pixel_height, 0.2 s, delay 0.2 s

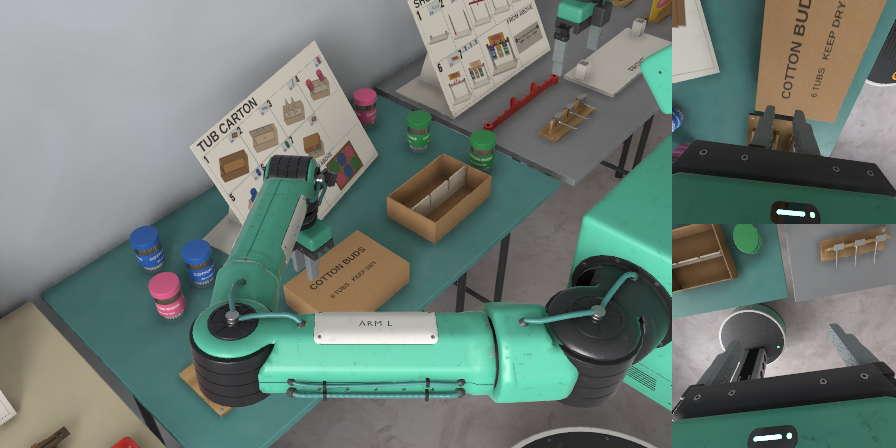R 406 719 1200, 0 100 0, 71 0 71, 110. L -113 918 869, 1 100 0, 71 -1 -70, 24. Base. Camera 1028, -4 68 73, 100 7 0

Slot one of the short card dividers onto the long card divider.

R575054309500500500500 L261301110499500501500
